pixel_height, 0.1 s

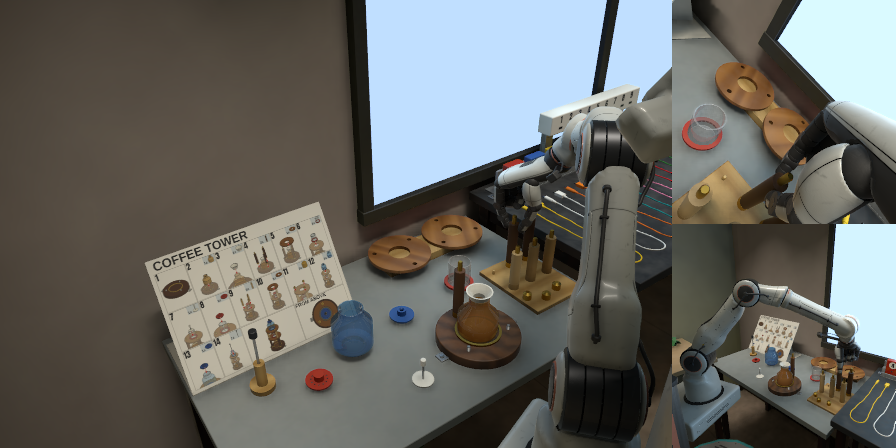R 395 791 1257, 0 100 0, -75 0 66, 7, tips 21 45 176, 22 85 178, 9 62 95, -14 57 85, -30 58 77. Base. Camera 935, -4 52 85, 100 7 0

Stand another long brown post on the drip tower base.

R514212175500500500493t501515496i502486496m500500496r500501497l500501497 B500500500
